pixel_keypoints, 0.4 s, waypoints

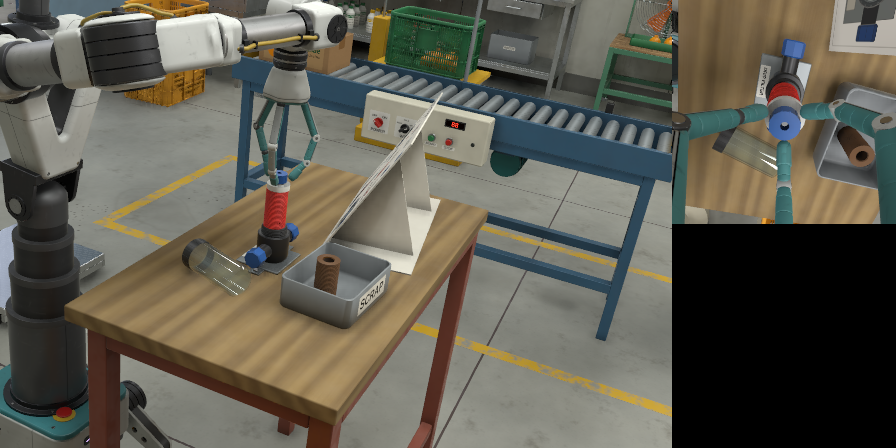R -106 -91 1435, -12 90 42, 73 36 -58, 37, tips 0 -24 200, 21 12 199, -22 12 199. Camera 704, 12 -90 -41

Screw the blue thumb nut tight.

R448333500426422488459428513t500500500i499500500m500499500
